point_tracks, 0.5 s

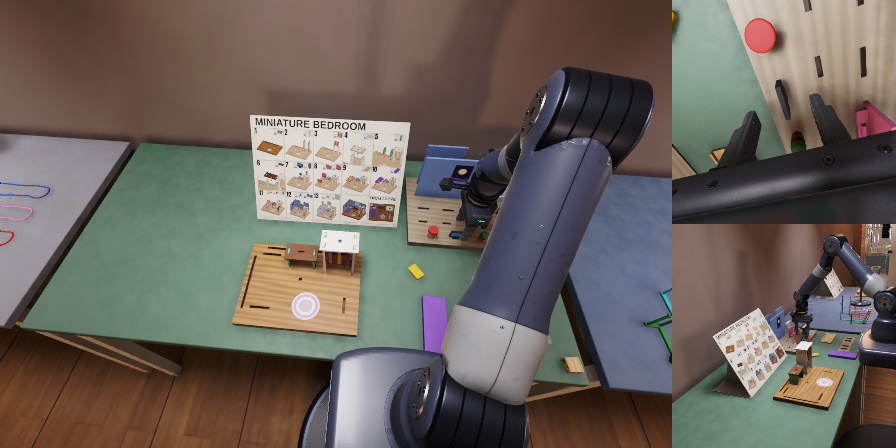R 343 8 858, 0 57 82, 9 -82 57, 54. Base. Head 5 55. Camera 787, 0 -57 -82
0: (478.2, 197.6, 0.760)
1: (463.6, 237.3, 0.837)
2: (459.9, 214.8, 0.879)
base: (0.000, 0.000, 0.000)
head: (0.095, 0.964)

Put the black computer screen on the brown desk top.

0: (475.7, 201.5, 0.771)
1: (460.6, 234.5, 0.859)
2: (458.9, 223.3, 0.880)
base: (0.000, 0.000, 0.001)
